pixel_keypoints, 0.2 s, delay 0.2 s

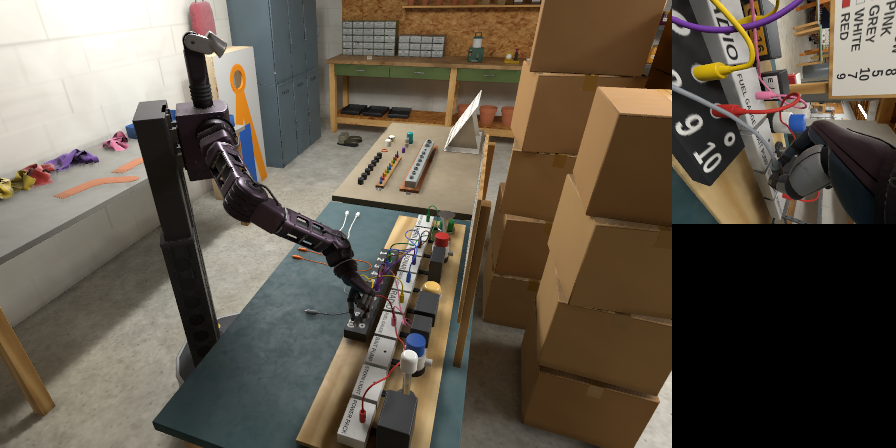R 58 241 1050, -19 97 -16, 95 14 -28, 4, tips 13 27 104, 13 49 106, 6 38 54, -9 36 48, -18 35 43. Base. Camera 838, -2 -87 -50

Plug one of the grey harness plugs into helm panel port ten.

R529569500518637499524639501t501507498i501492498m500500500r500500500l500500500 B485468523
